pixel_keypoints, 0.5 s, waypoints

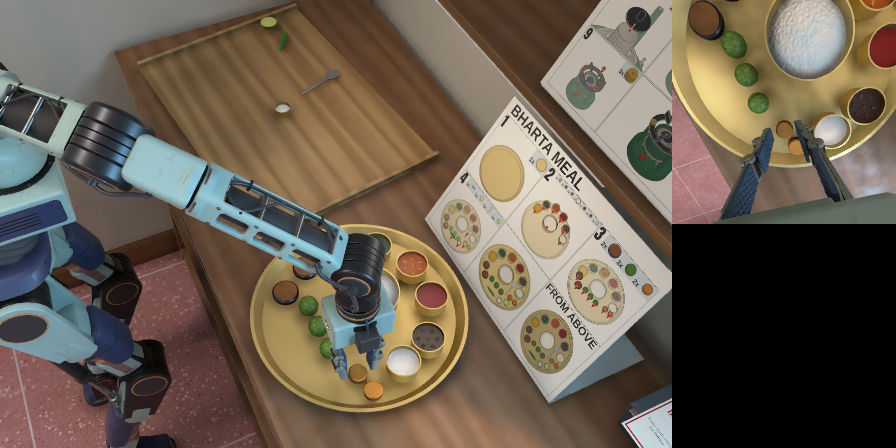R 34 225 1227, 2 60 80, 94 -27 19, 39. Base. Camera 1151, -1 -62 -79

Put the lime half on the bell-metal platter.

R509550507492620507526604506 B500500500
